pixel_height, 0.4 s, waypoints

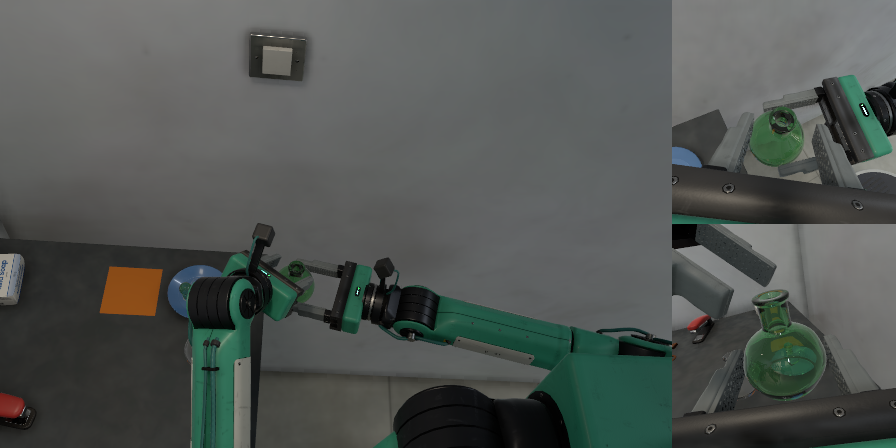R 50 1019 582, -97 8 24, 24 0 97, 72. L 36 950 565, 45 63 63, 81 1 -58, 55. Camera 1168, 9 82 57, 99 -12 0

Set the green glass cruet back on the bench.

R295284150500500500490 L295269204500499500495
